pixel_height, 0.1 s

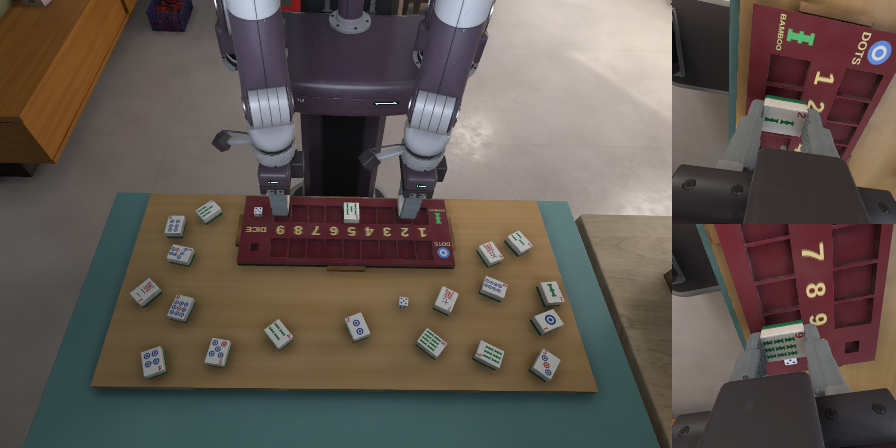R -85 629 475, 0 100 0, 0 0 -100, 39. L 152 630 473, 0 100 0, -1 0 -100, 39. Base. Camera 710, 2 83 56, 100 -3 0

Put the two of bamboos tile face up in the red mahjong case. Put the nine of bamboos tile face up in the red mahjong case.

R280198081500501500490 L406201080500500500462 B500500500
